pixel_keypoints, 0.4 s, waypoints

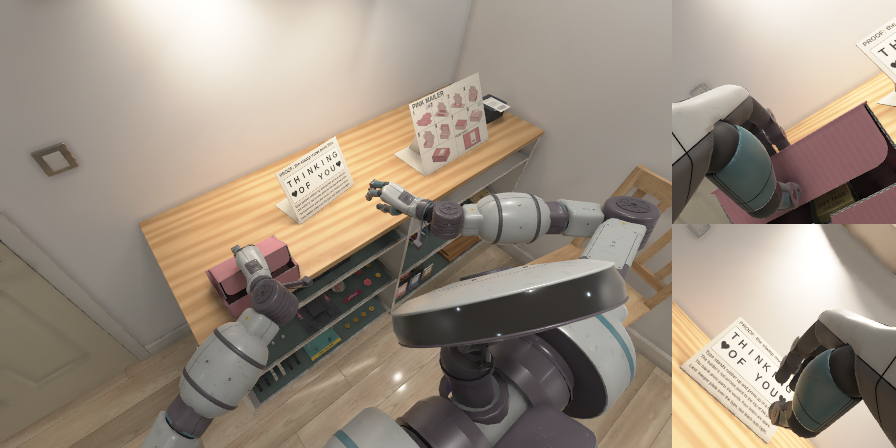R 130 -74 1144, -40 2 92, -64 -72 -26, 24, tips 21 36 153, 29 80 155, 6 80 154. L -244 128 1020, -29 26 92, 52 85 -8, 40, tips 21 -29 153, 30 -89 154, 6 -90 154. Base. Camera 1839, -1 -66 -75

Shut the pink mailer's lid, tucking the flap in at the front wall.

R571423540552447531548424539t500500500i500500500m501501501 L422567511422585511413562508t500499500i500501500m500501500 B500500500
